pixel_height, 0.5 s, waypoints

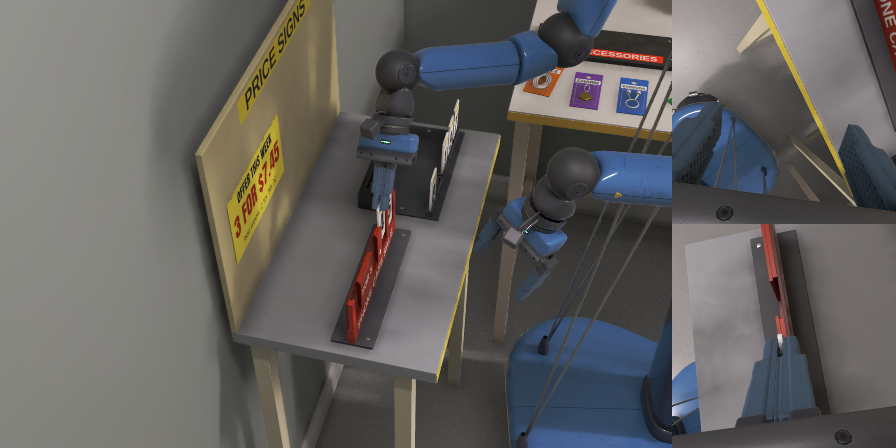R 20 1101 1172, -16 83 -54, -96 0 29, 2. L 212 1115 1022, -38 93 4, -55 -26 80, 94. Base. Camera 1246, -4 70 71, 100 5 0

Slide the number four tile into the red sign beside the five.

R380208130500500500498 L502267130 B500500500
